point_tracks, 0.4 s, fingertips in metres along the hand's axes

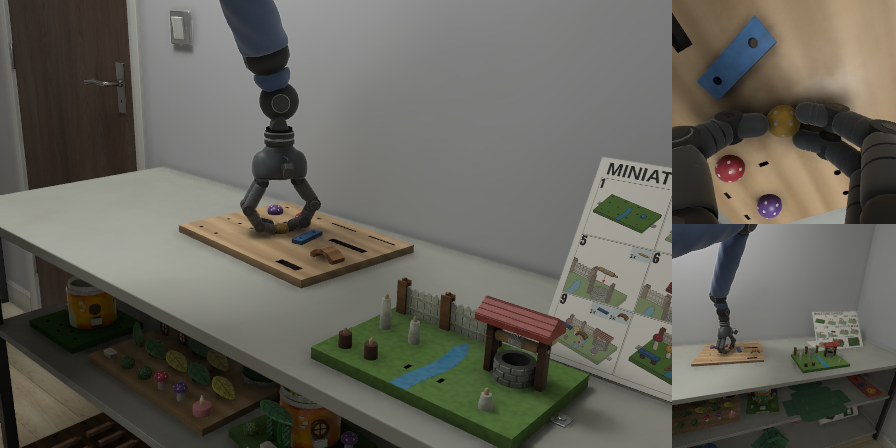R -115 12 1469, -2 95 30, -97 6 -23, 24, tips 0 -26 158, 15 20 160, -15 20 160. Base. Camera 475, 2 -95 -30
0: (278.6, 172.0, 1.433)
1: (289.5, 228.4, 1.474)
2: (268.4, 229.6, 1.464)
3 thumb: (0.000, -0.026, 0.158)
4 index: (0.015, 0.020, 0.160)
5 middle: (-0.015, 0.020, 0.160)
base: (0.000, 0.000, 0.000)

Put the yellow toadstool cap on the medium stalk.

0: (278.4, 166.7, 1.430)
1: (285.6, 223.6, 1.469)
2: (272.0, 224.4, 1.462)
3 thumb: (0.000, -0.020, 0.155)
4 index: (0.015, 0.014, 0.158)
5 middle: (-0.015, 0.015, 0.158)
